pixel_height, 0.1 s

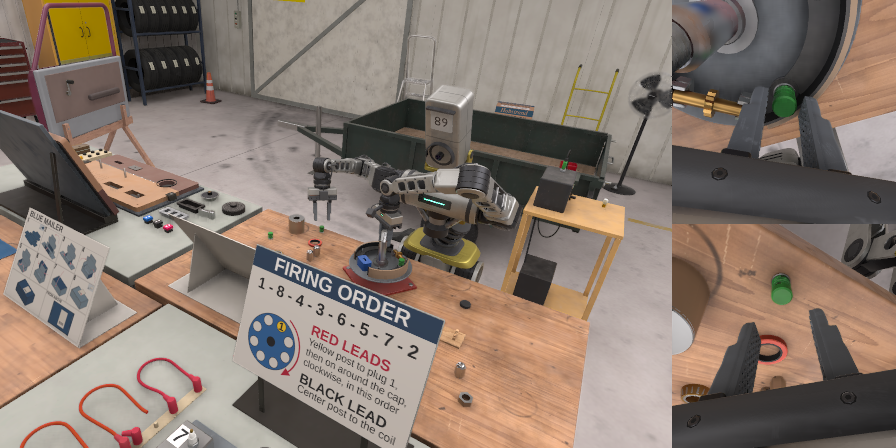R -11 796 1533, 4 97 -25, 98 1 18, 41. L 212 753 1297, 0 100 0, -43 0 90, 27. Base. Camera 865, 3 47 88, 100 -6 0

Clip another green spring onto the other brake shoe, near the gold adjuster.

R321216069 L384239114500500500473 B500500500
